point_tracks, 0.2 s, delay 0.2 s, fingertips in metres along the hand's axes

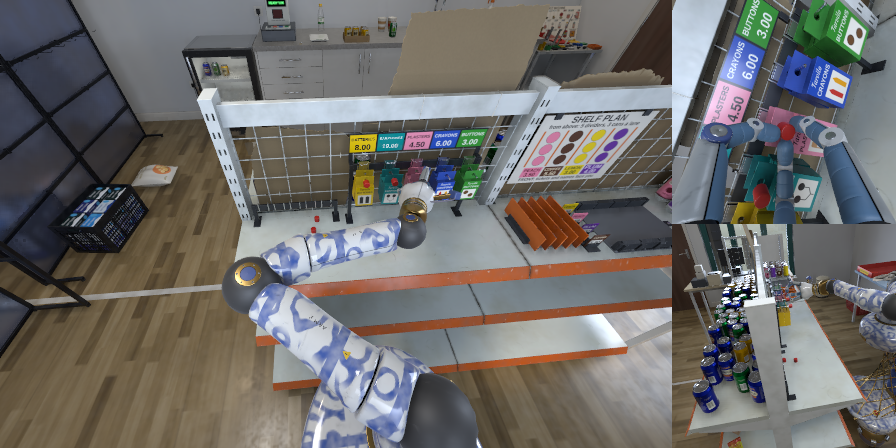R 241 -118 759, 36 -53 77, -13 78 61, 10, tips 0 -13 133, 14 8 150, -7 6 130. Base. Camera 681, 0 -68 -73
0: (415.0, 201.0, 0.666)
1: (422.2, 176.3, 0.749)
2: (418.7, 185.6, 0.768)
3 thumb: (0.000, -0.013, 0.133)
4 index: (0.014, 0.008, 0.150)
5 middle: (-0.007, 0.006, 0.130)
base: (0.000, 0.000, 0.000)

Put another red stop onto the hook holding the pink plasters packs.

0: (414.5, 199.9, 0.671)
1: (421.0, 176.5, 0.757)
2: (418.7, 182.7, 0.769)
3 thumb: (0.000, -0.012, 0.132)
4 index: (0.010, 0.003, 0.148)
